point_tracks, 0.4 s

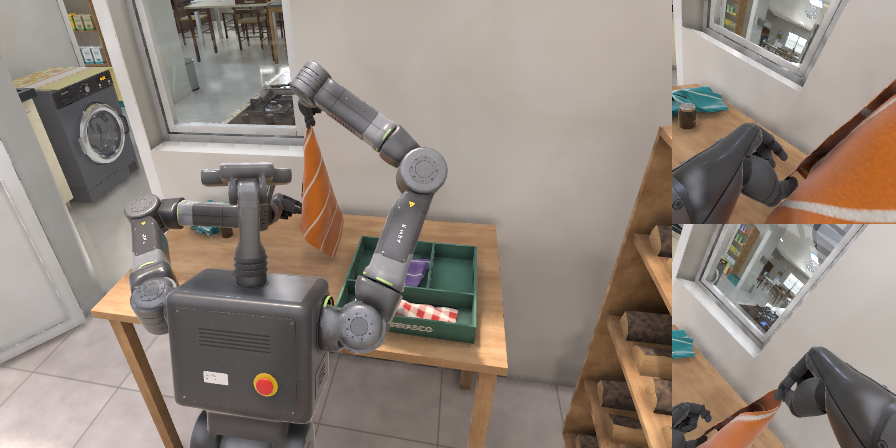R -68 -260 1204, 4 62 79, -8 -78 62, 0, tips 8 51 119, 19 39 120, 7 45 63, -10 43 56, -22 42 51. L -96 -47 1365, 79 16 59, 48 44 -76, 15, tips 15 -26 124, 15 -68 125, 6 -43 74, -10 -40 66, -22 -39 60. Base. Camera 1605, -6 -84 -53
0: (304.6, 83.6, 1.109)
1: (309.1, 125.5, 1.197)
2: (308.7, 120.5, 1.210)
3: (0.008, 0.051, 0.119)
4: (0.019, 0.039, 0.120)
5: (0.007, 0.045, 0.063)
6: (-0.010, 0.043, 0.056)
7: (-0.022, 0.042, 0.051)
10: (266.4, 199.1, 1.295)
11: (304.7, 209.4, 1.352)
12: (299.8, 204.5, 1.379)
13: (0.015, -0.026, 0.124)
14: (0.015, -0.068, 0.125)
15: (0.006, -0.043, 0.074)
16: (-0.010, -0.040, 0.066)
17: (-0.022, -0.039, 0.060)
base: (0.000, 0.000, 0.000)

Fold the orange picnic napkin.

0: (304.5, 83.5, 1.109)
1: (309.0, 125.5, 1.197)
2: (308.7, 120.5, 1.210)
3: (0.017, 0.058, 0.117)
4: (0.020, 0.035, 0.117)
5: (0.006, 0.045, 0.063)
6: (-0.010, 0.043, 0.055)
7: (-0.021, 0.042, 0.051)
10: (266.6, 200.9, 1.292)
11: (304.4, 210.6, 1.352)
12: (300.6, 206.7, 1.373)
13: (0.015, -0.032, 0.124)
14: (0.015, -0.063, 0.126)
15: (0.006, -0.043, 0.075)
16: (-0.010, -0.040, 0.067)
17: (-0.021, -0.039, 0.060)
